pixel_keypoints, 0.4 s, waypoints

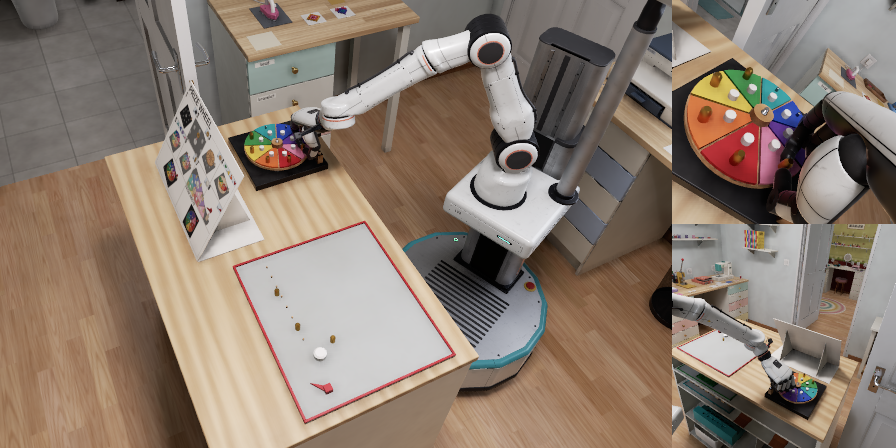R -99 -228 1813, -9 61 79, -49 -72 50, 1, tips 25 49 152, 26 80 155, 9 64 89, -15 61 79, -31 59 72. Base. Camera 1267, 5 -66 -75

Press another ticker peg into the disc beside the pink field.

R469344498470393496466383499t500496500i499504500m500499500r500500500l501500500 B500500500
